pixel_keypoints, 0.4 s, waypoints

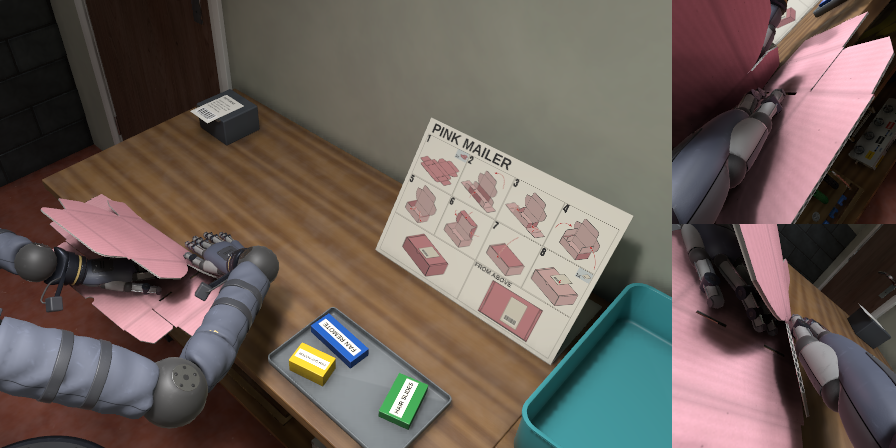R -245 119 1338, -17 57 80, -60 -71 38, 26, tips 48 107 72, 27 144 97, 5 152 105, -17 145 97, -40 123 85. L -402 158 1339, 31 63 71, -90 44 0, 32, tips 56 -104 74, 29 -147 90, 4 -155 100, -17 -145 97, -40 -124 84. Base. Camera 1750, 0 -74 -67

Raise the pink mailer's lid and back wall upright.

R380547503385608501373580503t513494503i500500500m500503496r500500500l500500500 L277564505298621503313611504t500500500i498504507m502510510r501506506l500501501 B500500500
